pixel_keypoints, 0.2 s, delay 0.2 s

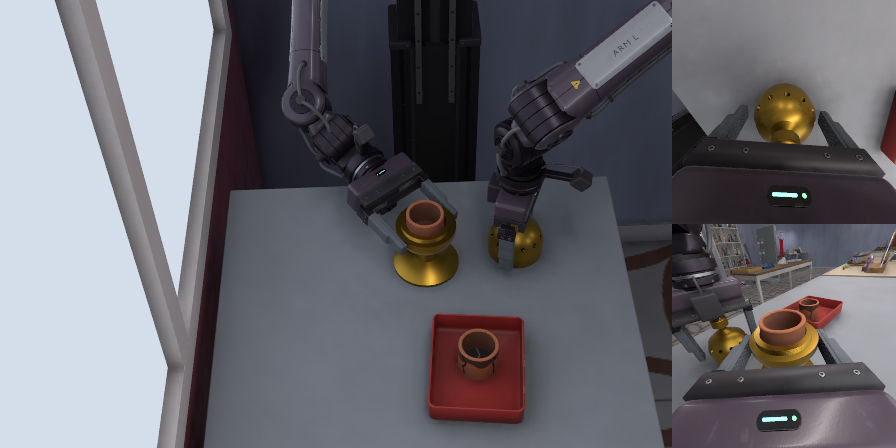R 133 7 1671, 62 66 -42, -79 49 -37, 89. L 276 19 1715, 7 67 74, -37 70 -61, 102. Camera 2175, -7 -67 -74

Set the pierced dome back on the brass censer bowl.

R537428500612481499562530501 L682436500670550505686486494
